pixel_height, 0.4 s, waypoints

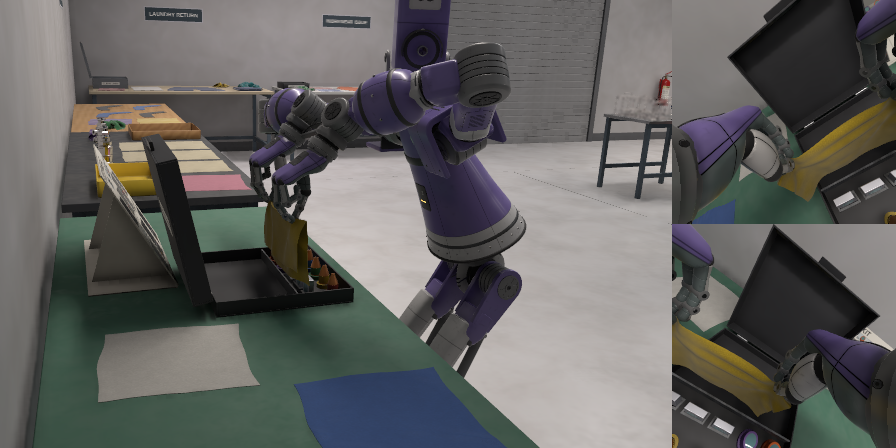R -145 354 1476, 0 100 0, -93 0 -36, 0, tips 17 39 123, 23 50 124, 8 46 125, -10 43 56. L -82 354 1313, 0 100 0, 93 0 36, 0, tips 17 -37 123, 23 -52 124, 8 -46 125, -10 -43 56. Base. Camera 556, 1 27 96, 100 -3 0

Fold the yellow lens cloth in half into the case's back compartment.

R263195202500500500501t499510496i499497499m498493496r500500500 L285214202t500490496i500502500m498506496r500500501 B500500500
